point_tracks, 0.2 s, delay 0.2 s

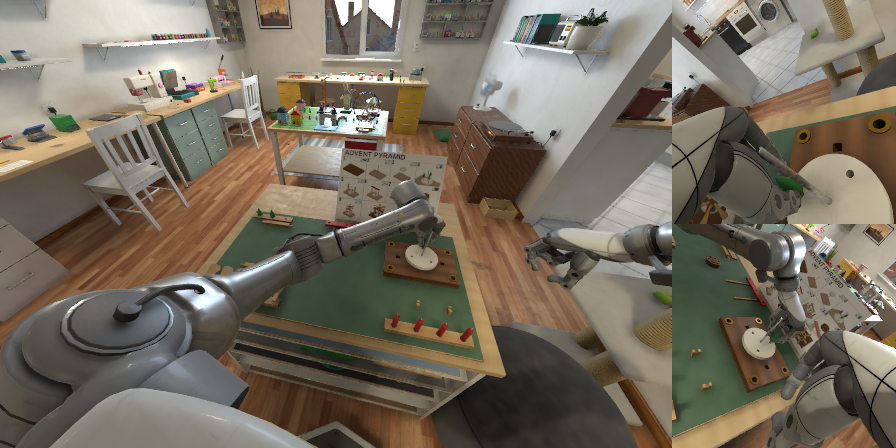R 452 109 489, 0 75 66, -42 -60 68, 6, tips 17 35 123, 18 67 124, 7 47 80, -11 44 71. L 309 63 775, 0 74 68, -94 23 -25, 4, tips 16 -36 134, 18 -64 135, 7 -48 68, -11 -46 60. Base. Camera 648, 0 -75 -66
0: (582.2, 233.5, 0.409)
1: (548.6, 277.6, 0.480)
2: (535.9, 268.5, 0.498)
3: (0.017, 0.035, 0.123)
4: (0.018, 0.067, 0.124)
5: (0.007, 0.047, 0.080)
6: (-0.011, 0.044, 0.071)
10: (434.8, 214.8, 0.694)
11: (421.4, 242.1, 0.772)
12: (427.2, 240.3, 0.778)
13: (0.016, -0.036, 0.134)
14: (0.018, -0.064, 0.135)
15: (0.007, -0.048, 0.068)
16: (-0.011, -0.046, 0.060)
base: (0.000, 0.000, 0.000)

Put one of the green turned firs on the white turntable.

0: (582.0, 233.5, 0.409)
1: (548.5, 277.5, 0.480)
2: (535.9, 268.6, 0.498)
4: (0.018, 0.066, 0.124)
10: (433.9, 215.7, 0.697)
11: (421.1, 242.7, 0.775)
12: (425.8, 241.2, 0.781)
13: (0.017, -0.048, 0.130)
14: (0.019, -0.053, 0.131)
